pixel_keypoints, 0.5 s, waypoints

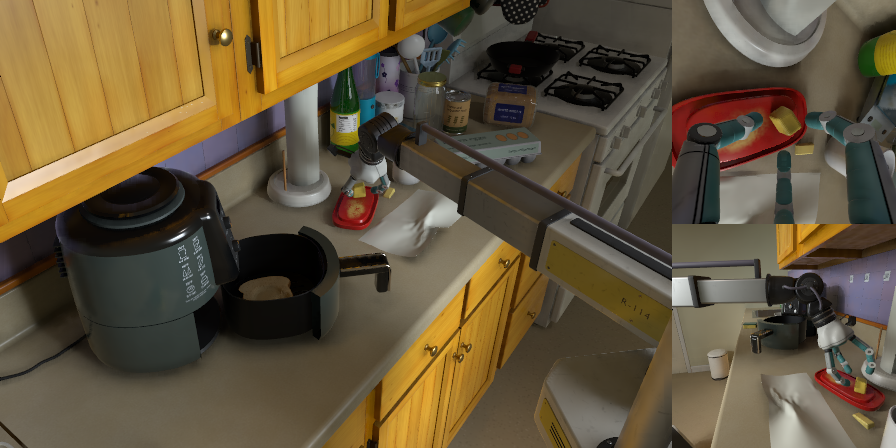R 63 -100 1552, -12 40 91, 74 -58 35, 55, tips 0 -36 147, 31 18 147, -31 18 147. Camera 881, 0 -81 -58

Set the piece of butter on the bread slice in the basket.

R528402520513456513531435514t500501500i499500500m500500500
